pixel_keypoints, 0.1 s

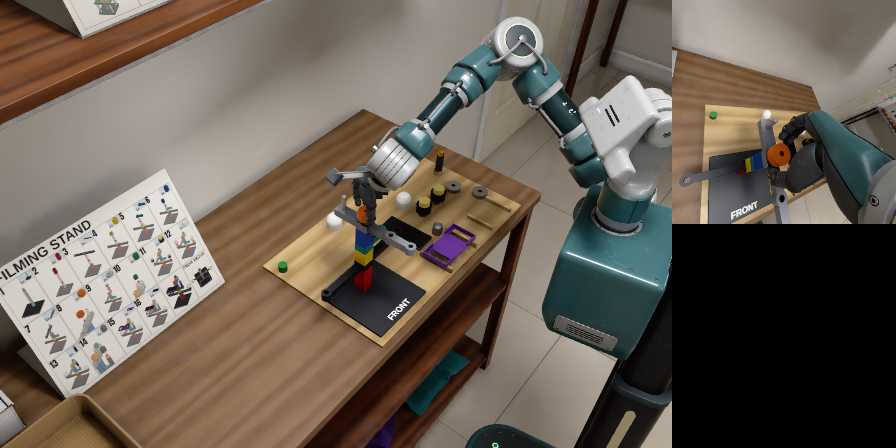R 61 -29 1379, -1 73 68, -21 -67 72, 47, tips 15 16 124, 23 78 125, 7 78 125, -10 41 66, -21 38 58. Base. Camera 1179, 1 -73 -69

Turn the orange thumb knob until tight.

R531408500540490503517462498t500500500i500500500m500500500r500500500l500501501 B500500500
